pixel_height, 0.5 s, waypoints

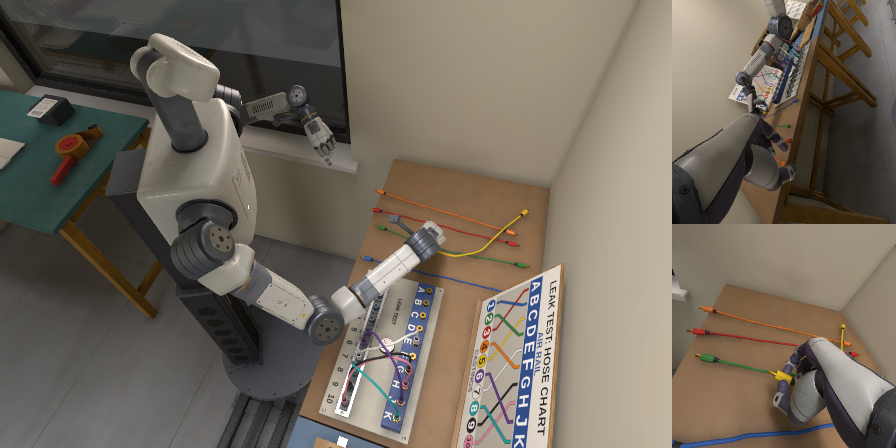R 159 1147 746, -22 95 21, 67 -1 74, 0, tips 18 35 106, 18 57 108, 6 45 62, -10 42 56, -22 41 51. L -118 1085 1058, 35 92 -16, -27 26 93, 11, tips 15 -28 124, 15 -66 125, 7 -44 74, -10 -40 66, -21 -39 59. Base. Camera 1203, -7 81 58, 100 8 0

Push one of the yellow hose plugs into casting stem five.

R414234125502471463499t503524482i506474480m500499501r500500500l501500501 L347163118500492509505t500503501i500497500m500500500r500500500l500500500 B500500500
